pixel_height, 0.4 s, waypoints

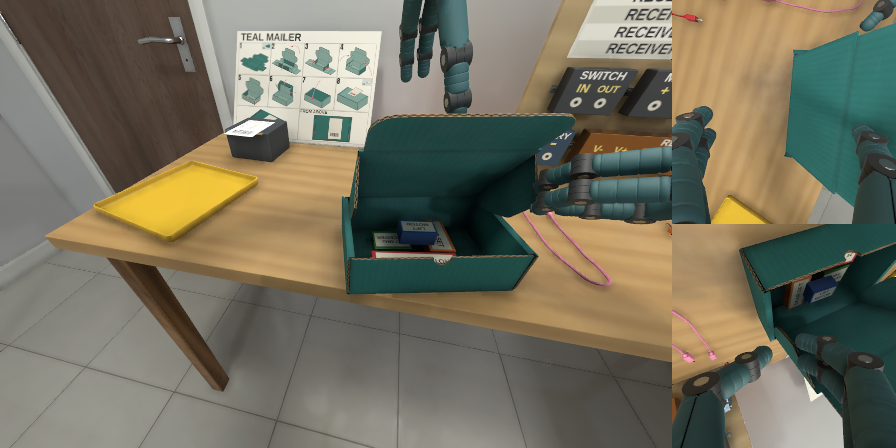R 238 146 223, -36 61 70, -90 -42 -9, 22, tips 0 -20 145, 12 19 146, -12 20 147. L 110 53 320, 23 96 17, 5 16 -99, 126, tips 0 75 146, 12 -74 146, -12 -74 147. Base. Head 12 38. Camera 271, 0 62 79, 100 0 0

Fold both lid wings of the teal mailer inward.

R542198109471490522499t500500500i500500500m500498500 L430087217t500500500i500500500 E499500
